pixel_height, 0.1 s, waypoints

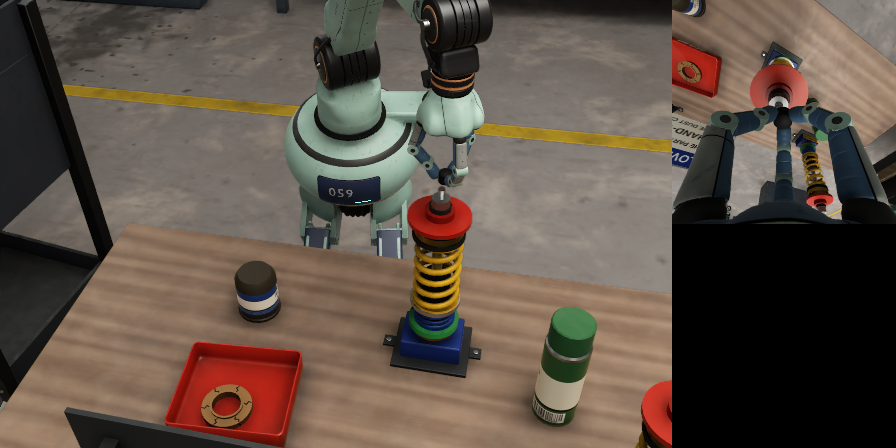R 138 694 919, 0 100 1, 97 0 -26, 14, tips 0 -16 144, 12 7 144, -13 8 144. Base. Camera 1097, -3 65 76, 100 4 0

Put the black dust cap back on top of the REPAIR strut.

R442175399500499501501t500524485i471483476m530483475 B500500500
